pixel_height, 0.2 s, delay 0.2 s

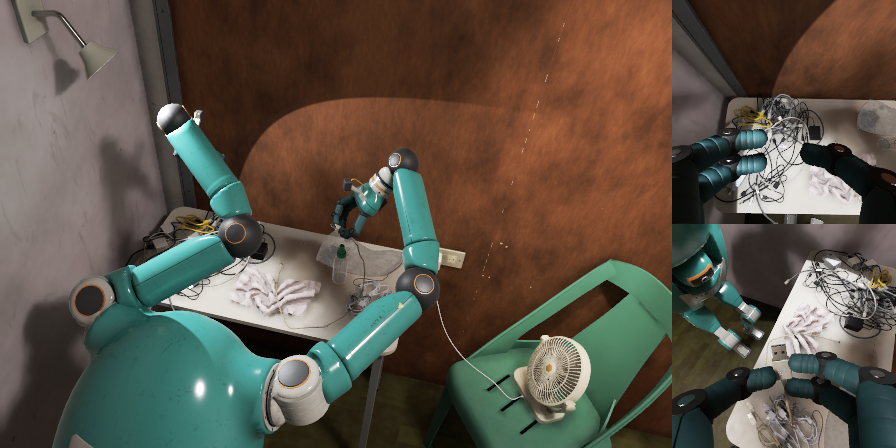R 59 954 1056, -59 79 -12, -20 0 98, 8, tips 0 -15 130, 12 12 131, -12 8 131. L -288 884 1219, 12 84 53, 97 2 -25, 27, tips 0 23 130, 12 -22 130, -12 -22 130. Camera 1249, 4 66 75, 100 -6 0

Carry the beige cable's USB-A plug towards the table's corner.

R317247252505470487492t500507496i500493497m500496498 L224138422558485481499t500500500i500500500m500500500
